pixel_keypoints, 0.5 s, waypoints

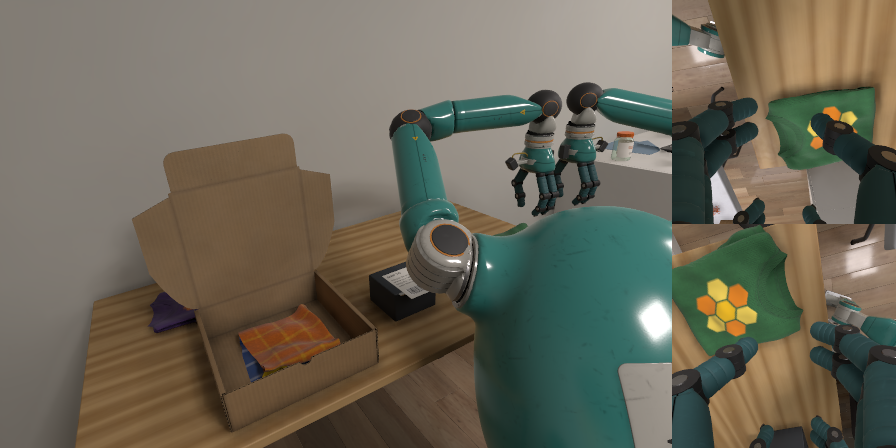R 595 -74 973, 9 92 38, 29 35 -89, 43, tips 0 -31 146, 12 30 147, -12 30 146. L 479 -46 942, 8 91 40, -27 -36 89, 44, tips 0 31 146, 12 -30 147, -12 -30 147. Base. Camera 1362, -9 -92 -39

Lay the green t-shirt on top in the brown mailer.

R690404696677457683698466690t500500500i500500500 L663419688651474673670483680t500500500 B500500500
